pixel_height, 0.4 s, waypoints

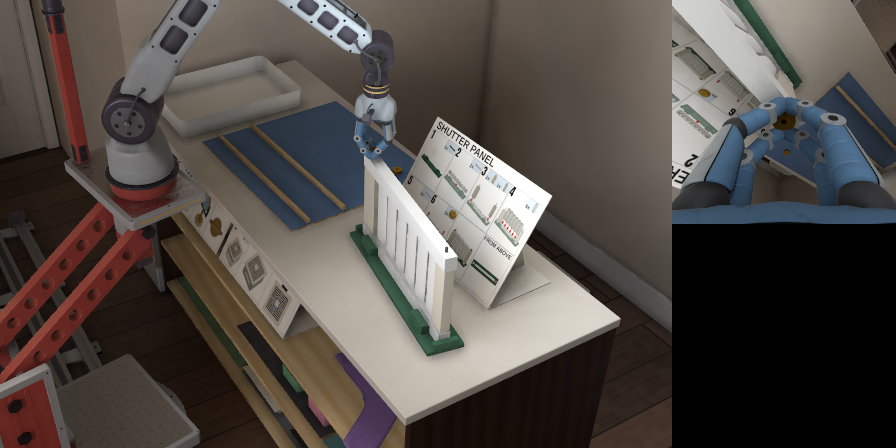R 86 1131 1871, 0 100 0, -96 0 26, 0, tips 19 -3 146, 18 5 147, -18 3 145, -18 -3 145. Base. Camera 1404, 0 58 81, 100 0 0

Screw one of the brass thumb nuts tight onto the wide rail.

R373149271t499506497i500491496m500494497r500506497 B500500500
